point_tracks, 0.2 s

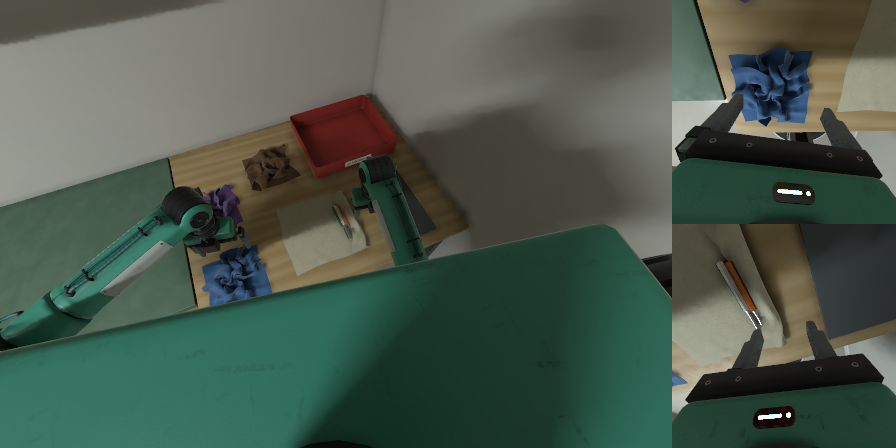R 101 -34 838, 0 46 89, 98 -18 10, 61. L -303 65 723, -1 46 89, 98 -19 10, 110. Base. Head -12 62. Camera 832, 0 -46 -89
0: (371.7, 190.8, 0.732)
1: (354.5, 214.6, 0.834)
2: (379.2, 210.0, 0.842)
10: (205.6, 227.1, 0.616)
11: (248.4, 242.2, 0.730)
12: (199.9, 251.5, 0.716)
base: (0.000, 0.000, 0.000)
head: (-0.215, 1.089)

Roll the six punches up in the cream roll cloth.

0: (371.7, 190.9, 0.732)
1: (354.5, 214.7, 0.834)
2: (379.2, 210.1, 0.842)
10: (205.7, 227.2, 0.616)
11: (248.4, 242.3, 0.729)
12: (199.8, 251.6, 0.716)
base: (0.012, -0.008, -0.111)
